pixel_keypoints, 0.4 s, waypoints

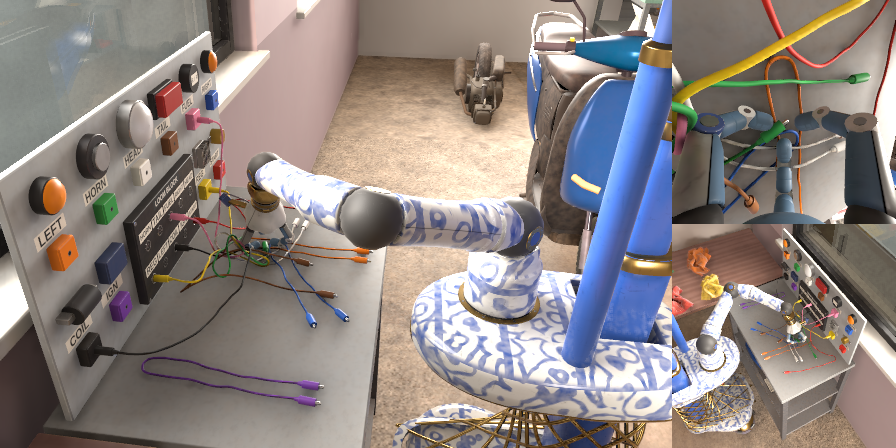R -165 39 1347, -12 56 82, 71 -52 47, 28, tips 0 -22 133, 19 11 133, -19 11 132. Base. Camera 742, 1 -86 -51

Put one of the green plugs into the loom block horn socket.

R431487501423539502435524500t500501499i499500500m501500500 B500500500
